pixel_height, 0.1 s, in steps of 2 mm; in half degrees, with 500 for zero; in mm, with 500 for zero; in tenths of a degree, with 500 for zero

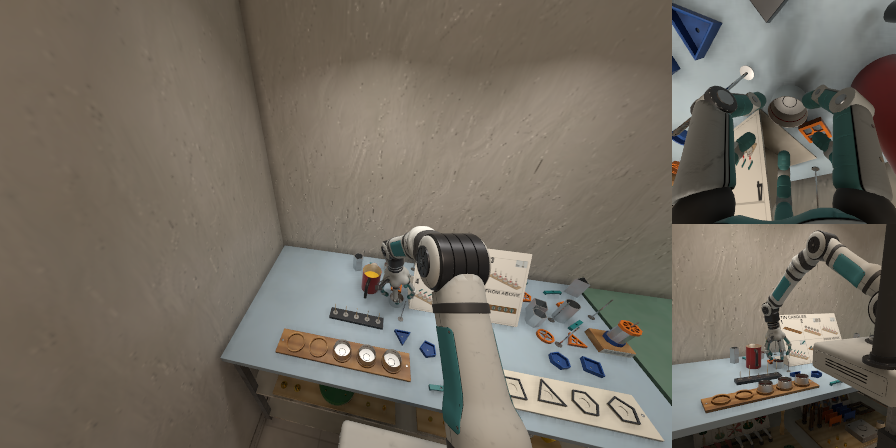R 263 796 595, 22 98 -2, 29 -4 95, 78, tips 0 -47 147, 45 -14 146, 27 38 147, -28 38 146, -45 -14 146. Base. Camera 1709, 0 59 81, 100 0 0

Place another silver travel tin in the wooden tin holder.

R396293449500500500501t500500500i500500500m500500500r500500500l500500500 B500500500
